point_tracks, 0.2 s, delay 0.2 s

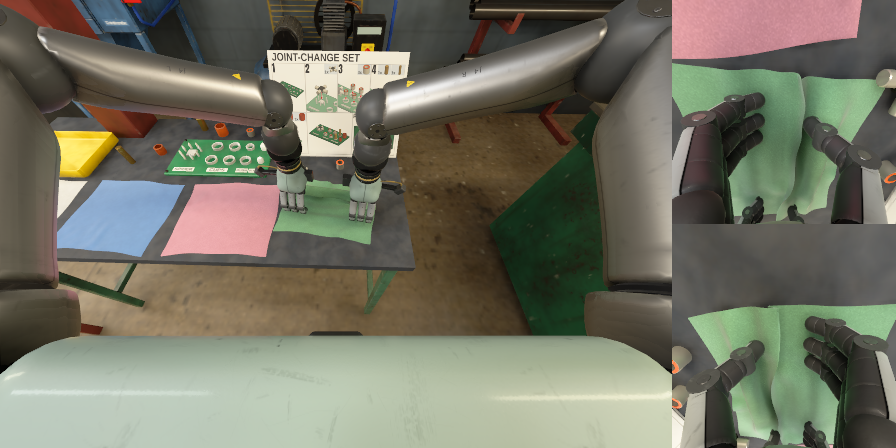R 75 -48 654, 2 46 89, -17 88 -45, 40, tips 0 -30 145, 23 29 147, 0 28 146, -23 29 147. L -108 -76 671, 2 45 89, 17 -88 44, 39, tips 0 29 145, 23 -27 146, 0 -28 146, -23 -30 147. Base. Head 0 57. Camera 533, 0 -54 -84
0: (365.1, 180.6, 0.547)
1: (362.0, 197.9, 0.667)
2: (359.7, 215.2, 0.640)
3: (0.000, -0.030, 0.145)
4: (0.023, 0.029, 0.147)
5: (0.000, 0.028, 0.146)
6: (-0.023, 0.029, 0.147)
10: (290.9, 171.4, 0.564)
11: (301.2, 189.6, 0.684)
12: (296.4, 206.1, 0.658)
13: (0.000, 0.029, 0.145)
14: (0.023, -0.027, 0.146)
15: (0.000, -0.028, 0.146)
16: (-0.023, -0.030, 0.147)
base: (0.000, 0.000, 0.000)
head: (0.000, 1.000)

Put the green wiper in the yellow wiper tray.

0: (365.7, 177.9, 0.556)
1: (362.5, 195.3, 0.676)
2: (360.2, 212.3, 0.649)
3: (0.000, -0.029, 0.145)
4: (0.023, 0.028, 0.147)
6: (-0.023, 0.027, 0.147)
10: (292.2, 168.6, 0.572)
11: (302.1, 187.0, 0.692)
12: (297.3, 203.2, 0.666)
16: (-0.023, -0.028, 0.147)
head: (0.001, 1.000)
